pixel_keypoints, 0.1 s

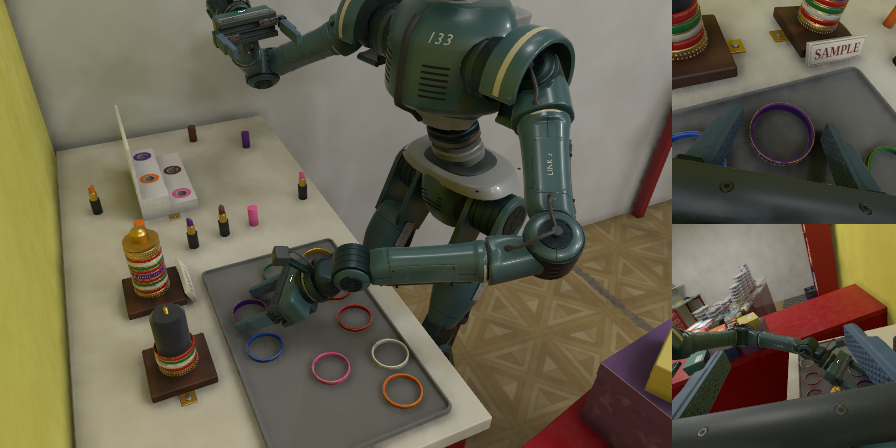R -125 -317 983, 47 57 -67, -88 34 -34, 110. L -147 146 959, -82 37 43, 16 -58 80, 75. Base. Camera 703, 0 -81 -59

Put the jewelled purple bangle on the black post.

R405198500 L470591500421601492409649508
